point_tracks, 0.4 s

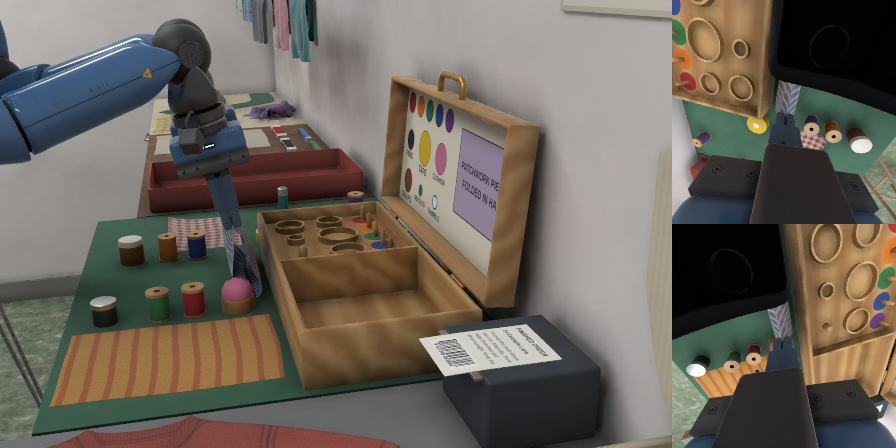R -143 -8 1019, 23 91 34, 95 -28 11, 2. L -168 -47 1137, 23 91 34, -95 28 -10, 2. Base. Camera 1177, -3 -95 -31
0: (203.8, 132.3, 0.979)
1: (221.8, 219.1, 1.018)
2: (237.5, 214.5, 1.021)
10: (200.7, 115.5, 1.097)
11: (216.9, 193.9, 1.136)
12: (231.0, 189.8, 1.138)
base: (0.000, 0.000, 0.000)

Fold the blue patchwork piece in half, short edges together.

0: (178.9, 160.3, 0.984)
1: (202.4, 244.5, 1.024)
2: (217.5, 239.3, 1.026)
10: (179.1, 141.3, 1.103)
11: (200.3, 217.4, 1.143)
12: (213.4, 213.0, 1.145)
